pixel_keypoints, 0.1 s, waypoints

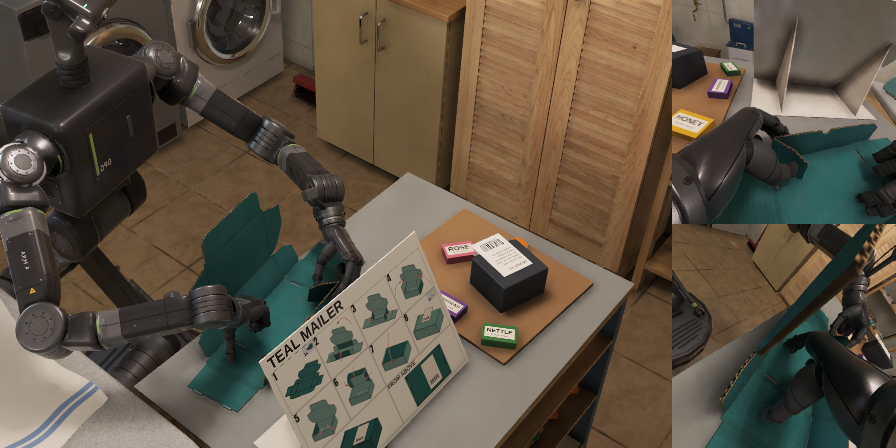R -184 231 1870, 9 76 65, 40 -63 67, 96, tips 15 -11 122, 24 104 125, 6 104 125, -10 40 66, -21 39 59. L -14 139 1922, -38 92 -3, -85 -33 40, 31, tips 14 -20 124, 24 -66 126, 6 -65 125, -10 -40 66, -21 -39 60. Base. Camera 2279, -1 -75 -66

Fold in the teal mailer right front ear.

R400612504396702505420649502t501505501i500500501m499491503r500501500l500500500 L512520500482594499498605501t502486498i499500499m500500499r500500499l501500499 B501500500
